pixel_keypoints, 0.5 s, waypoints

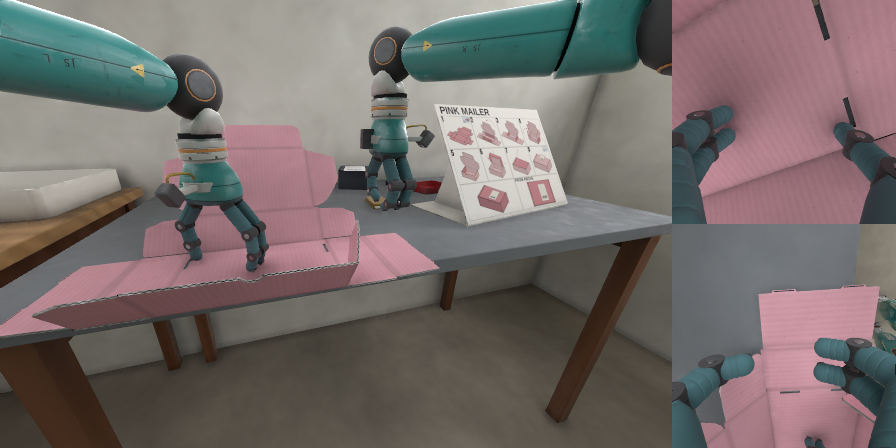R 87 -35 452, 0 94 35, 25 34 -91, 47, tips 0 -33 130, 12 32 130, -12 32 131. L -178 50 388, 1 93 36, -97 -7 21, 90, tips 0 54 146, 12 -53 147, -12 -53 147. Base. Camera 203, 0 -93 -35

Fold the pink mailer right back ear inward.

R525423612518502594529519618t500500500i500500501m500500500 L374447508364552504415562512t500495501i500500501m500502501 B501500500
